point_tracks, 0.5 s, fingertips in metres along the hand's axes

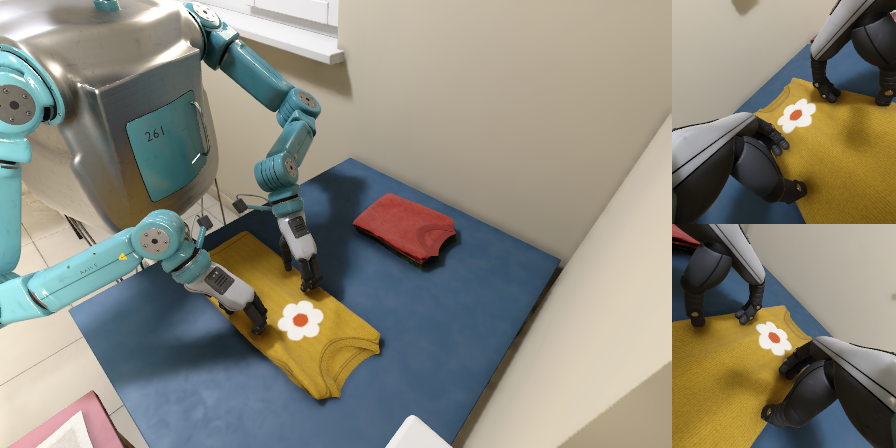R -177 176 662, 1 70 71, 89 32 -32, 51, tips 15 14 124, 21 80 125, 4 80 125. L -83 110 743, -10 79 61, -63 -52 57, 52, tips 15 -14 125, 21 -80 125, 4 -80 125. Base. Camera 598, 3 -76 -65
0: (228.3, 278.2, 0.577)
1: (227.7, 307.8, 0.674)
2: (257.9, 322.8, 0.651)
3 thumb: (0.015, 0.014, 0.124)
4 index: (0.021, 0.080, 0.125)
5 middle: (0.004, 0.080, 0.125)
10: (298.1, 231.2, 0.670)
11: (286.9, 264.7, 0.763)
12: (305.9, 285.0, 0.722)
13 thumb: (0.015, -0.014, 0.125)
14 index: (0.021, -0.080, 0.125)
15 middle: (0.004, -0.080, 0.125)
base: (0.000, 0.000, 0.000)

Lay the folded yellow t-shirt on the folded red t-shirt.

0: (229.4, 282.5, 0.584)
1: (228.5, 311.0, 0.681)
2: (258.8, 326.2, 0.658)
3 thumb: (0.015, 0.013, 0.124)
10: (298.0, 235.6, 0.677)
11: (286.9, 268.2, 0.770)
12: (305.8, 288.5, 0.729)
13 thumb: (0.015, -0.013, 0.125)
